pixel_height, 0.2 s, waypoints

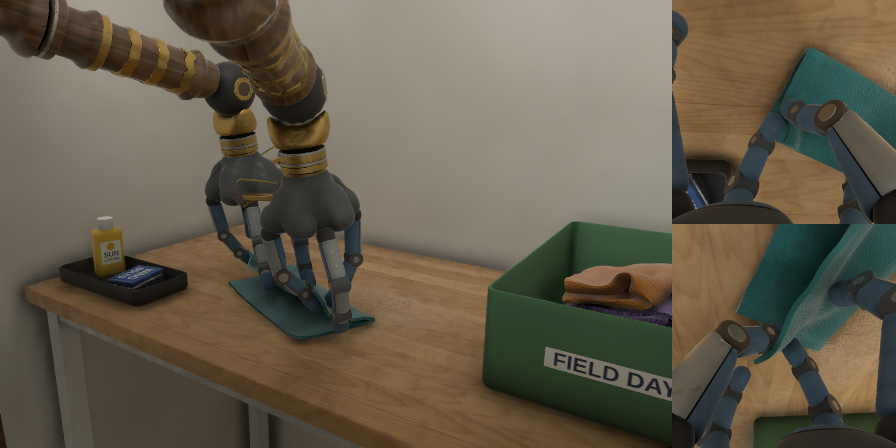R -19 289 726, 11 99 9, 94 -14 32, 1, tips 0 -10 179, 68 0 179, -1 11 179, -70 0 179. L -136 289 931, 11 99 12, 96 -13 23, 2, tips 0 9 180, 116 0 177, 1 -12 180, -129 0 171. Base. Camera 339, 0 25 97, 100 0 0

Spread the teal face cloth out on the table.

R319302043501500499499t500507497i500500500m501492496r500500500 L255257042500500500498t500491495i500500500m500512493r500500500 B500500500
